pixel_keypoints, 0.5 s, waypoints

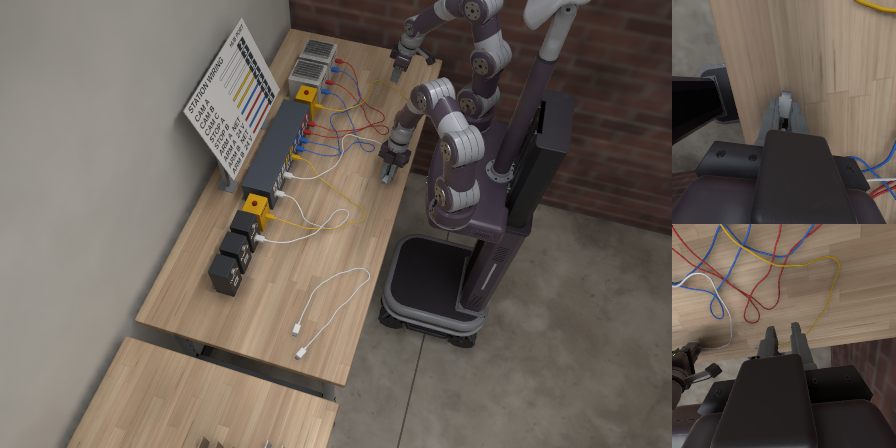R 210 -521 1931, -21 46 86, 29 -81 51, 22. L 178 -165 1907, -20 73 65, -82 -49 30, 17. Base. Camera 1551, 0 -53 -85

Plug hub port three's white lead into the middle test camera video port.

R569240500557284500560272500 L558376480547417479551421482 B500501500
